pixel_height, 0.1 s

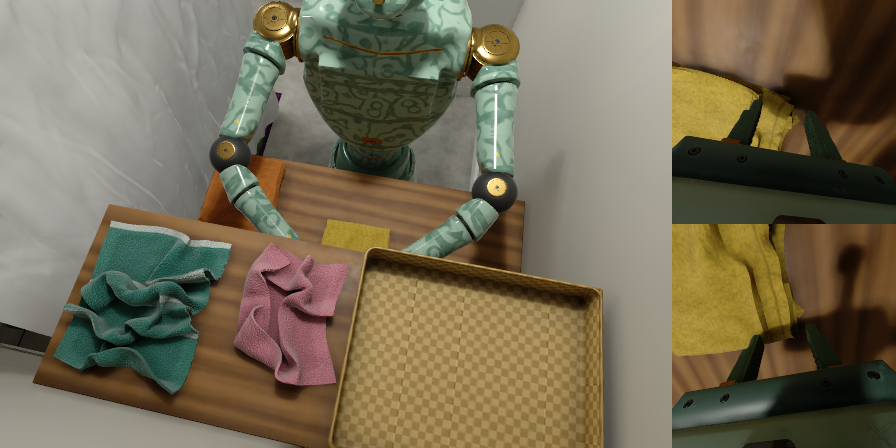R -79 1155 303, 10 99 6, -16 8 -98, 54. L 76 1154 274, -4 100 9, -17 8 -98, 54. Base. Camera 1202, -2 93 37, 100 3 0

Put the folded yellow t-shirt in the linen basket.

R317281041500500499500 L375290042 B500500500
